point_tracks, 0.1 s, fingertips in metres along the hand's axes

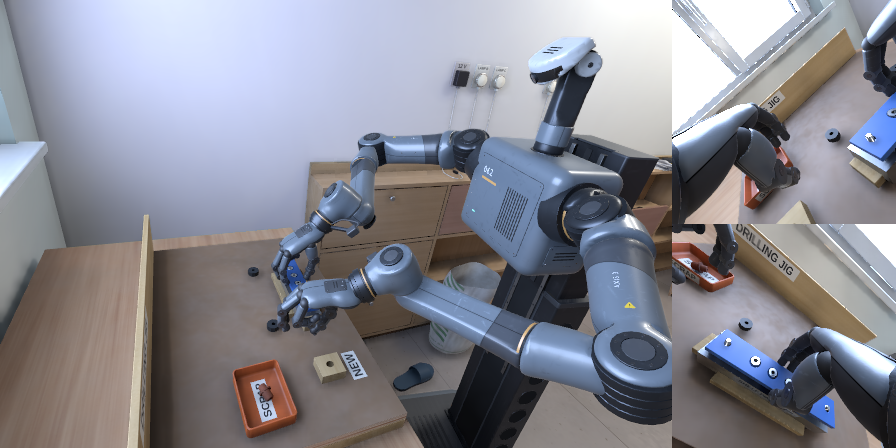R -98 129 909, -11 89 43, -91 8 -40, 36, tips 17 20 123, 26 73 124, 6 73 125, -14 43 56. L -68 196 723, -43 82 38, 89 33 32, 43, tips 17 -17 123, 26 -77 124, 6 -76 124, -13 -40 67. Base. Camera 637, 12 -88 -46
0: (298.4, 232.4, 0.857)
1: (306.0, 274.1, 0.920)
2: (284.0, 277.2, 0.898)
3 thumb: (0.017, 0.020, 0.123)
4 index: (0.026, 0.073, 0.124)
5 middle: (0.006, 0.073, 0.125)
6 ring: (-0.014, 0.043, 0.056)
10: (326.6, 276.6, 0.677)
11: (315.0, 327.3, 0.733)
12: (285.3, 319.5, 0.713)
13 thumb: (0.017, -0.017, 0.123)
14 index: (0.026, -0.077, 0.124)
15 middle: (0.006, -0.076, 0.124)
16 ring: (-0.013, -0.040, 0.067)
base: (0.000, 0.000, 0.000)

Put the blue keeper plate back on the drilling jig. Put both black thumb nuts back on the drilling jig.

0: (298.2, 231.5, 0.856)
1: (303.1, 273.7, 0.917)
2: (286.8, 276.0, 0.900)
3 thumb: (0.019, 0.035, 0.120)
4 index: (0.025, 0.064, 0.123)
5 middle: (0.006, 0.067, 0.122)
10: (326.4, 276.7, 0.677)
11: (314.9, 327.4, 0.733)
12: (285.2, 319.6, 0.713)
14 index: (0.027, -0.076, 0.124)
